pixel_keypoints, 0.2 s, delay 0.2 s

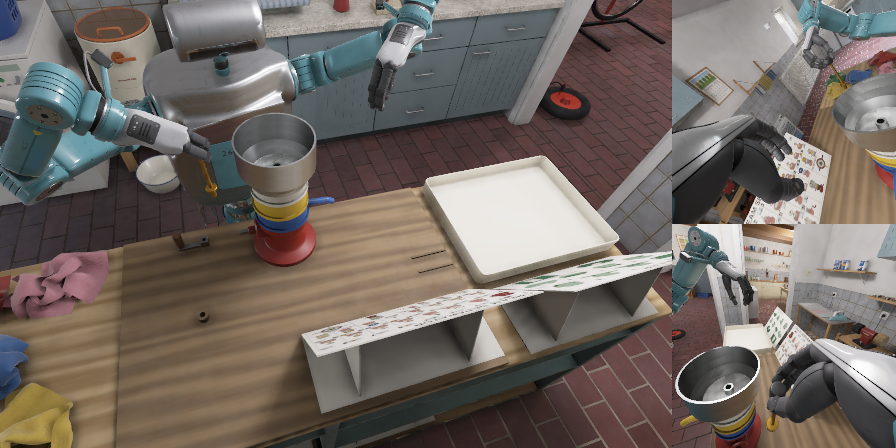R -255 -136 701, 19 9 98, 92 34 -21, 16, tips 15 29 124, 24 60 126, 6 61 126. L 93 -253 777, -11 73 67, 40 -59 70, 37, tips 15 -21 124, 24 -73 125, 7 -73 125. Base. Camera 1767, 4 -61 -79

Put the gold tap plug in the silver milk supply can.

R345260472380308475390313479t501517495i498491497m500491497 L557218499549305497541318502t500500500i500500500m500501500 B500500500
